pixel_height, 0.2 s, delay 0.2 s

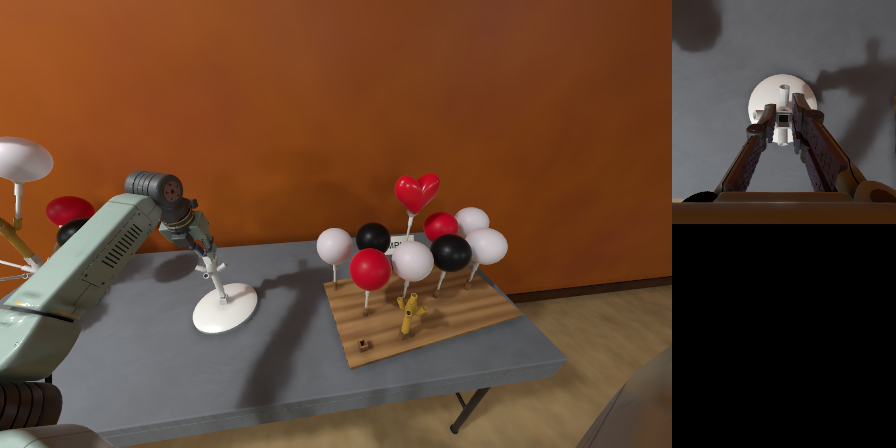R -372 402 508, -5 93 36, 98 -2 17, 17. Base. Camera 643, 0 52 85, 100 0 0

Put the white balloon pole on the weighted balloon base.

R206253231500500500483 B500500500
